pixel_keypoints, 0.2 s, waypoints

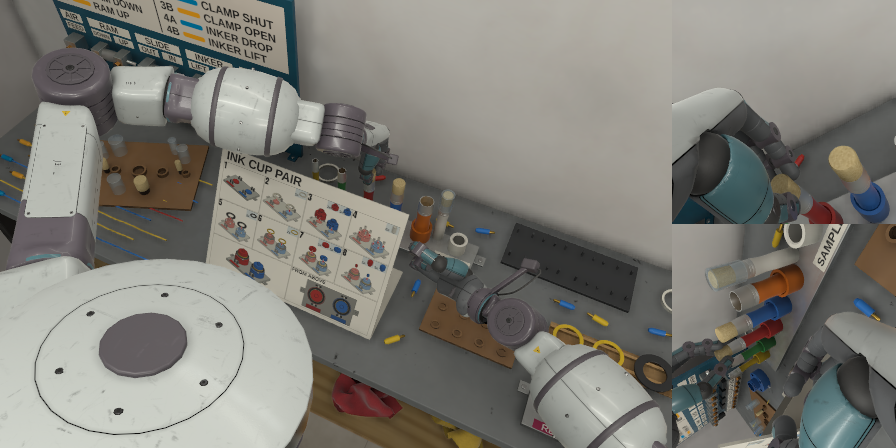R 141 42 1062, -82 -57 10, 4 12 99, 11, tips 24 36 133, 26 80 136, 9 55 93. L 75 -113 1208, 2 60 80, -37 75 -55, 12, tips 21 -42 153, 34 -74 154, 8 -75 154. Base. Camera 1059, 1 -61 -80

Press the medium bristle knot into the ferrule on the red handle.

R623585500572530503571532498t500501500i500500500m500500500 L535365504532429507535420501t503478493i498512496m500511495
